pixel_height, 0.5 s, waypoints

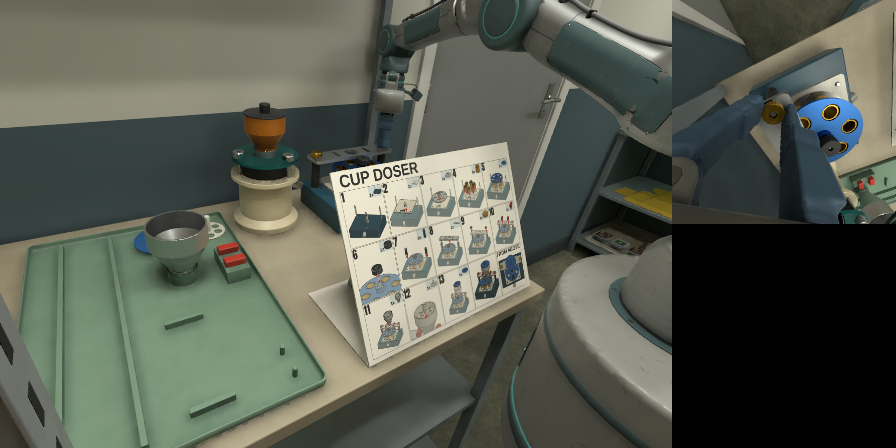R 154 323 1003, -1 99 -11, -14 -11 -98, 26. Base. Camera 483, 4 50 86, 100 -8 0

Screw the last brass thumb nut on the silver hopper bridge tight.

R378141159500633500474 B500500500
